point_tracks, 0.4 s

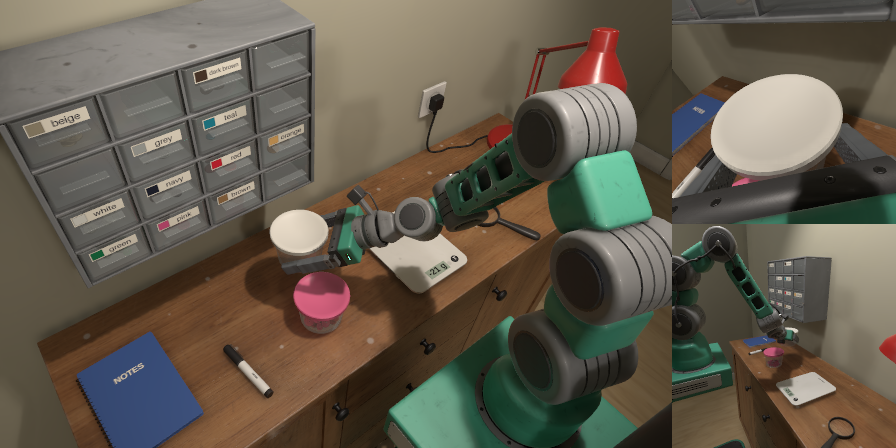R -80 47 994, -87 21 45, 18 -72 68, 97. Camera 1700, 4 -68 -73
0: (347.9, 234.5, 0.941)
1: (288.2, 268.9, 0.955)
2: (301.5, 225.4, 1.033)

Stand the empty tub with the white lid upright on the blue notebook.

0: (302.0, 254.1, 0.917)
1: (244.7, 297.2, 0.918)
2: (251.7, 249.6, 0.996)
